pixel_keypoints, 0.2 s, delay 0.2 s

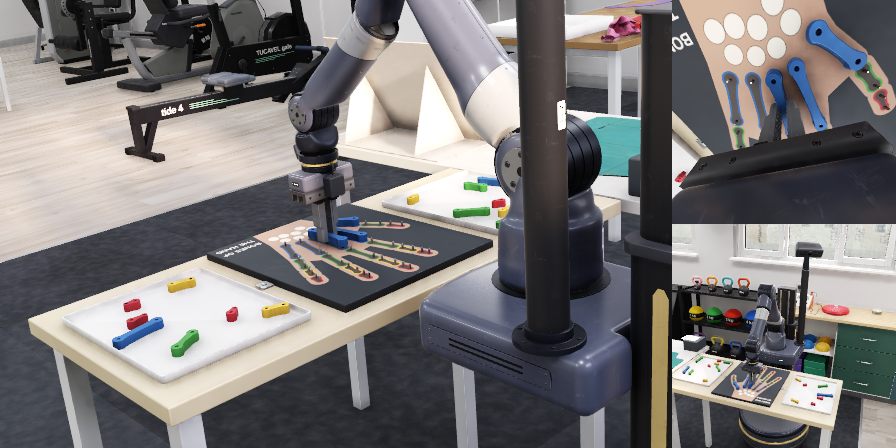R -16 17 1654, 10 94 32, 76 -28 59, 11. Base. Camera 1375, -10 -94 -32

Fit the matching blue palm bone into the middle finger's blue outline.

R483420501487519503495514499 B500500500
